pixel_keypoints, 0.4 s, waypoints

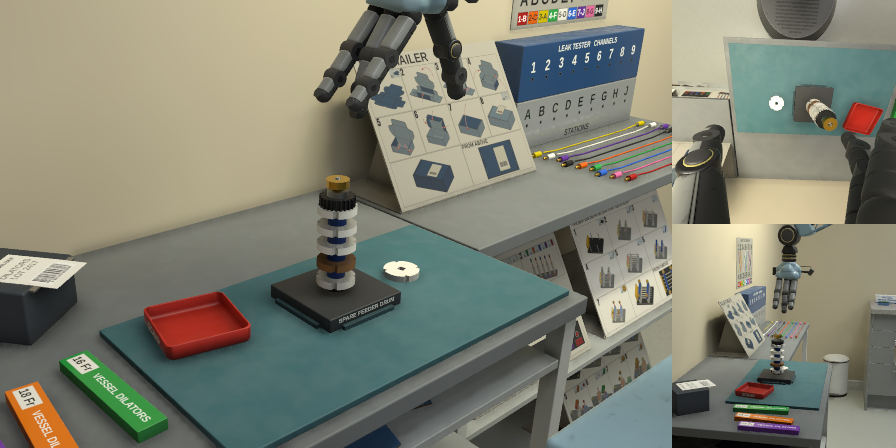R 98 -174 980, -2 92 38, -76 23 -60, 152, tips 0 -93 176, 30 123 159, 0 90 178, -30 123 159. Camera 505, 2 -92 -38

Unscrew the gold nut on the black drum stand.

R573161495622298468510306525t500511500i500502498m500489500r500502498
